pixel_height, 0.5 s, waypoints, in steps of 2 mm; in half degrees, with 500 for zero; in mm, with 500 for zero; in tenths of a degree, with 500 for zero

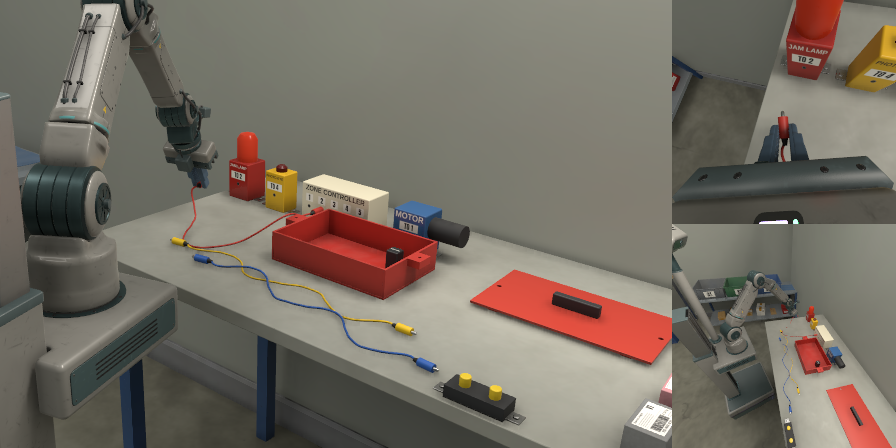R -293 596 1784, 14 87 47, 95 1 -32, 13. Base. Camera 1470, 2 36 93, 100 -5 0

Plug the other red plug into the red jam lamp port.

R219185424499537499487 B501500500
